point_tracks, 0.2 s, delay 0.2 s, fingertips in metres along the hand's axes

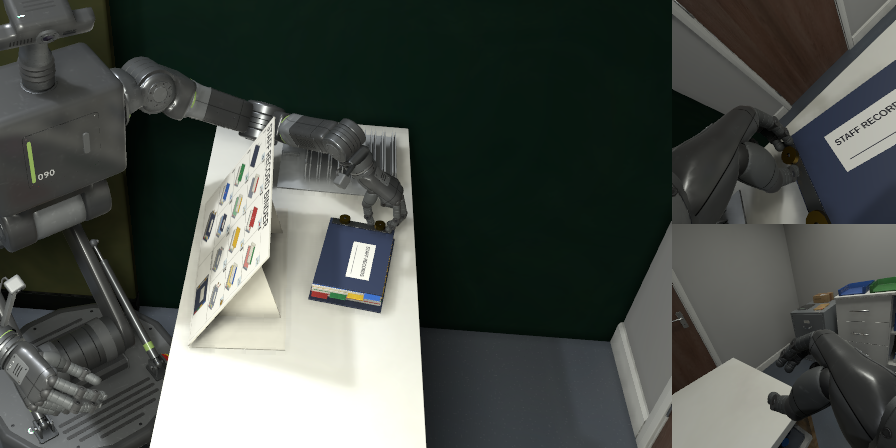R -387 265 1408, 79 37 48, 32 43 -85, 35, tips 15 22 124, 24 72 125, 7 72 125, -10 40 66, -21 39 60. L 100 -4 1966, -8 73 68, -97 -21 10, 26, tips 15 -26 125, 24 -67 126, 6 -68 125, -10 -41 66, -21 -39 60. Base. Camera 1383, 9 -73 -68
0: (20.7, 366.5, 1.349)
1: (91.6, 378.3, 1.431)
2: (94.5, 398.6, 1.384)
3 thumb: (0.015, 0.022, 0.124)
4 index: (0.024, 0.072, 0.125)
5 middle: (0.007, 0.072, 0.125)
6 ring: (-0.010, 0.040, 0.066)
7 little: (-0.021, 0.039, 0.060)
10: (386.2, 180.6, 1.885)
11: (369.5, 219.2, 1.969)
12: (389.8, 223.5, 1.964)
13 thumb: (0.015, -0.026, 0.125)
14 index: (0.024, -0.067, 0.126)
15 middle: (0.006, -0.068, 0.125)
16 ring: (-0.010, -0.041, 0.066)
17 little: (-0.021, -0.039, 0.060)
base: (0.000, 0.000, 0.000)

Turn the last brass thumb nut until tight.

0: (20.5, 366.7, 1.349)
1: (91.5, 378.5, 1.431)
2: (94.4, 398.7, 1.384)
4 index: (0.023, 0.072, 0.125)
6 ring: (-0.010, 0.041, 0.065)
10: (386.2, 181.3, 1.884)
11: (374.5, 220.7, 1.968)
12: (384.8, 223.4, 1.964)
13 thumb: (0.015, -0.033, 0.125)
14 index: (0.024, -0.061, 0.126)
15 middle: (0.006, -0.061, 0.126)
16 ring: (-0.010, -0.041, 0.065)
